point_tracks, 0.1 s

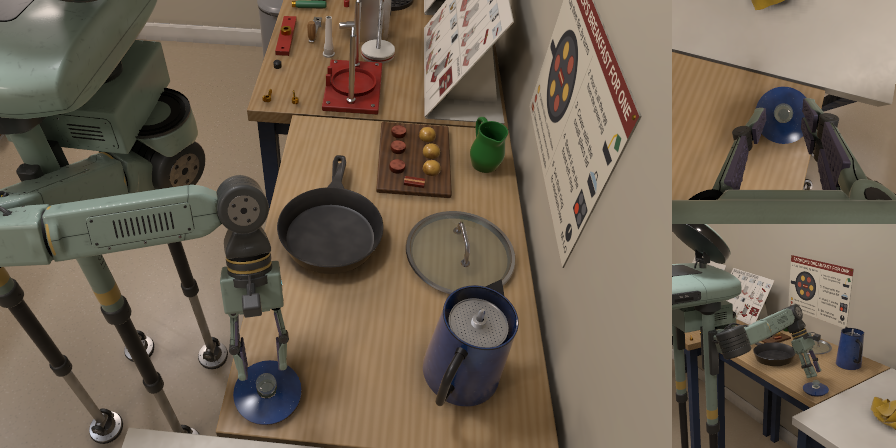R -112 204 857, 7 94 32, -99 11 -10, 46. Base. Camera 868, 1 -66 -75
0: (251.4, 286.1, 0.818)
1: (282.8, 355.4, 0.860)
2: (238.8, 361.4, 0.853)
base: (0.000, 0.000, 0.000)

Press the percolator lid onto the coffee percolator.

0: (252.6, 290.1, 0.823)
1: (283.7, 358.9, 0.865)
2: (239.9, 364.8, 0.858)
